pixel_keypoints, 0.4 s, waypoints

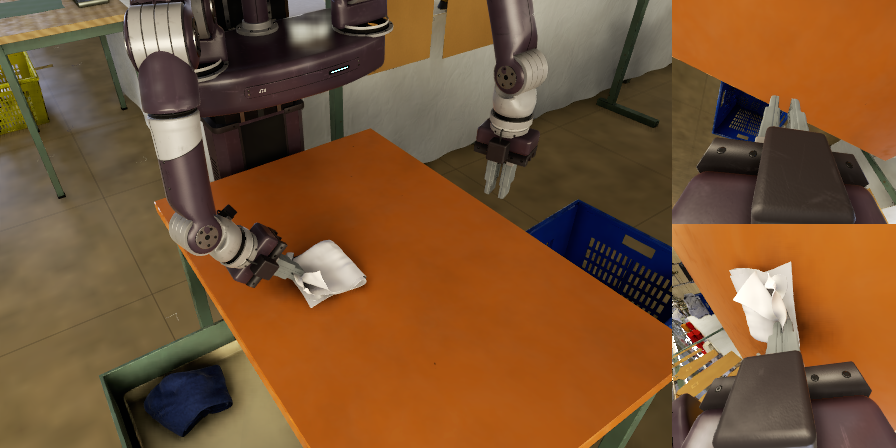R -78 85 956, 60 34 72, -61 78 15, 3. L 300 -68 976, 3 78 62, -80 -36 49, 16. Base. Camera 1481, -3 -79 -62

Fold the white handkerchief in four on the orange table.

R409538499465553497449584501 L671358500650440500668449500 B500500500
